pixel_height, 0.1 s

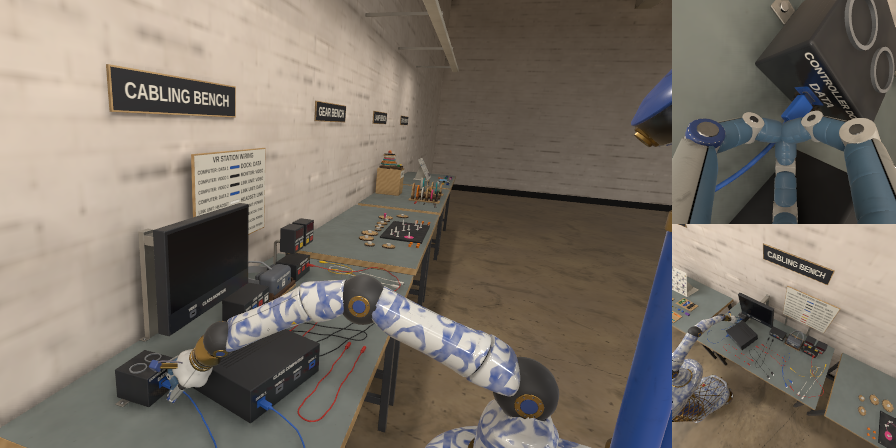R -360 659 887, -55 75 36, 14 -34 93, 0, tips 0 -8 136, 6 2 134, -5 5 137. Base. Camera 702, 1 24 97, 100 -6 0

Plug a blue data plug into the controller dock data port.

R173385042500500500532t500527474i470485465m529481459 B500500500
